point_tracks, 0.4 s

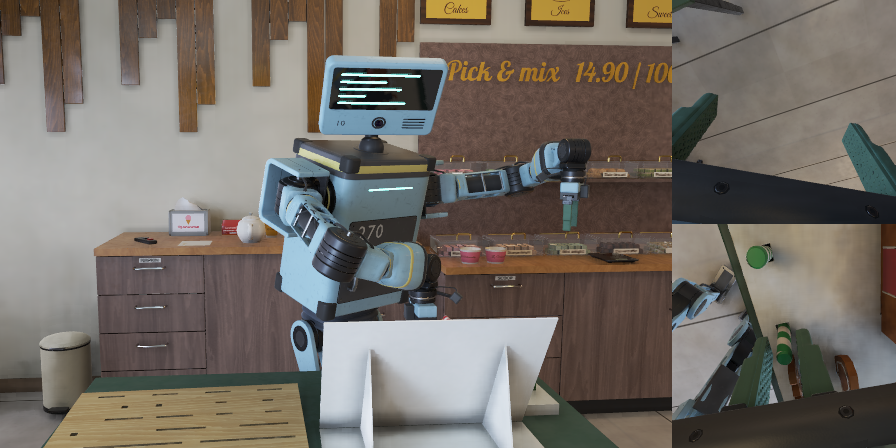R 218 313 1593, 1 99 11, 9 11 -99, 22. L 668 1 1795, -1 99 12, 48 -10 87, 110. Base. Camera 1367, 0 -99 -12
0: (421.7, 300.4, 1.580)
1: (419.3, 344.3, 1.614)
2: (423.1, 349.4, 1.573)
10: (571.4, 181.1, 1.780)
11: (572.5, 221.0, 1.851)
12: (565.6, 225.6, 1.738)
base: (0.000, 0.000, 0.000)

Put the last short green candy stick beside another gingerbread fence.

0: (421.7, 294.2, 1.578)
1: (419.4, 338.3, 1.612)
2: (423.1, 343.3, 1.571)
